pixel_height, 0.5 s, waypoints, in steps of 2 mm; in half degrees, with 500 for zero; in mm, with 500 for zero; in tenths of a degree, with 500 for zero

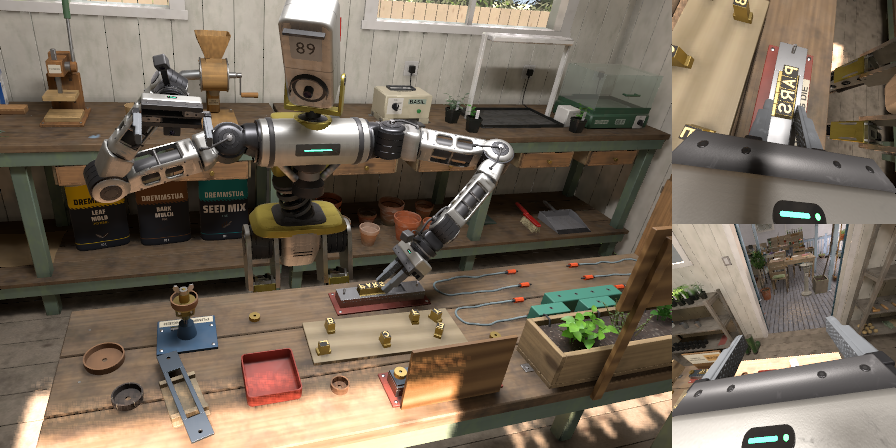R -266 320 855, 30 21 -93, -94 -8 -32, 110. L 190 744 1045, -65 73 -19, -28 0 96, 30. Base. Camera 1616, 4 48 87, 100 -9 0

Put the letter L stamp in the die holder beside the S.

R174137648 L382276449501508496500 B500500500
